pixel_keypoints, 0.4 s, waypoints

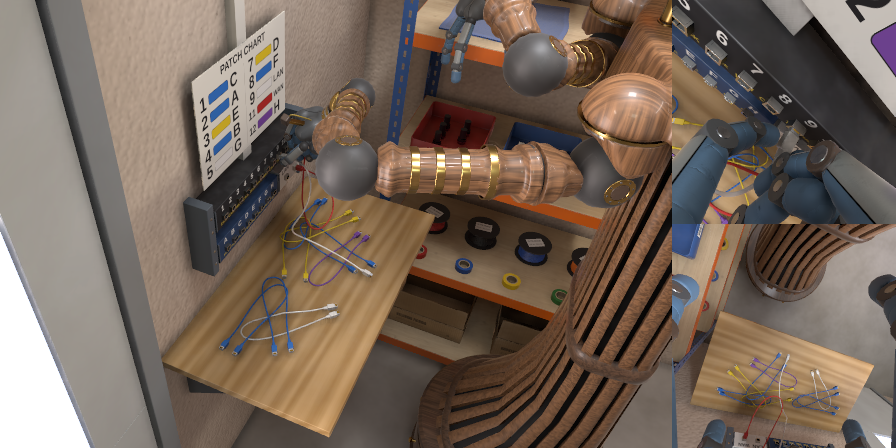R 349 -378 1455, 8 87 49, -71 40 -58, 195, tips 0 -110 179, 109 0 179, 0 109 179, -109 0 179. L -121 -177 1601, -61 41 68, -69 -69 -20, 0, tips 0 -21 147, 19 0 179, 0 24 105, -20 0 179. Base. Camera 1254, 5 -75 -66

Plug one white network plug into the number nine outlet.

R647182500t500500500i500500500m500500500r500500500 L480361500453395501458403501t500495493i501501500m500501506r500500500 B500500500
